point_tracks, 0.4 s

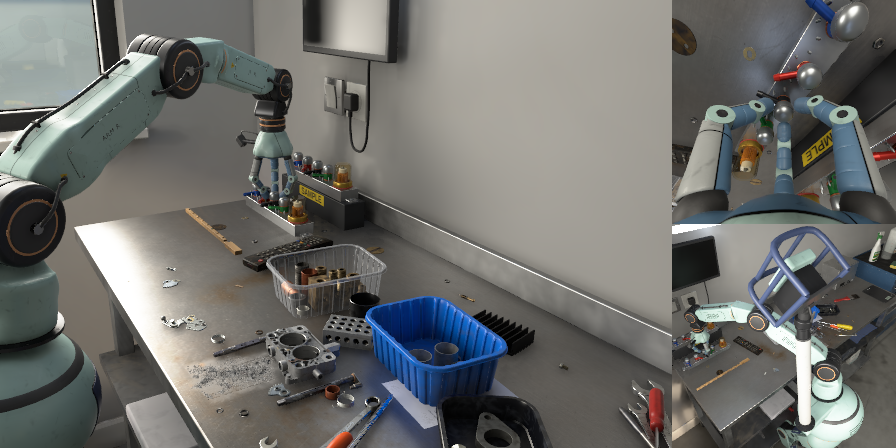R -146 -76 1480, -1 94 35, 84 -19 51, 28, tips 0 -22 146, 19 11 147, -19 11 146. Base. Camera 488, 1 -94 -34
0: (272.1, 141.3, 1.438)
1: (264.5, 192.6, 1.468)
2: (282.5, 189.4, 1.492)
3: (0.000, -0.022, 0.146)
4: (0.019, 0.011, 0.147)
5: (-0.019, 0.011, 0.146)
base: (0.000, 0.000, 0.000)

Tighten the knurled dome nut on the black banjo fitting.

0: (272.3, 141.4, 1.438)
1: (272.1, 194.1, 1.457)
2: (275.3, 188.2, 1.502)
3: (0.000, -0.021, 0.146)
4: (0.019, 0.011, 0.146)
